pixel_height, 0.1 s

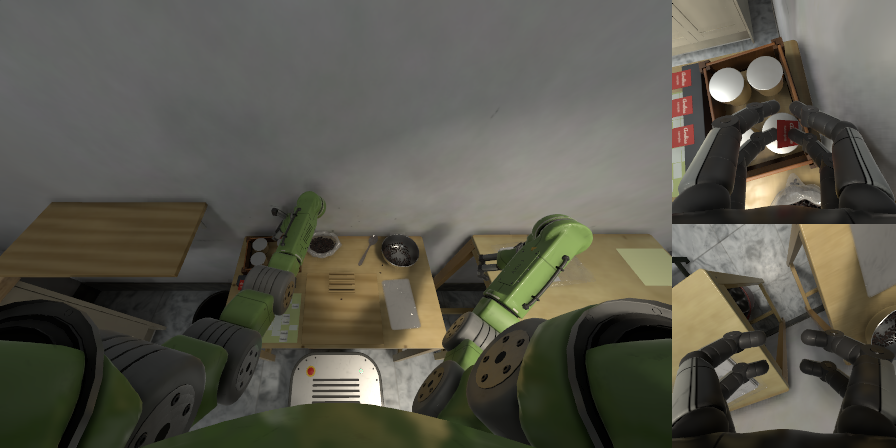R 491 670 263, 0 100 0, -90 0 43, 34, tips 18 -25 131, 18 25 131, -18 25 130, -18 -25 130. L -223 764 475, -57 82 5, 21 9 97, 10, tips 18 13 146, 18 -13 147, -18 -13 146, -18 13 147. Base. Head 0 55. Camera 858, 0 82 57, 100 0 0

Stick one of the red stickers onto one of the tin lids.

R493277188500500500501i500500500m500500500r500500500 L279236091500500500505t500502500i500497500m500497500r500502500
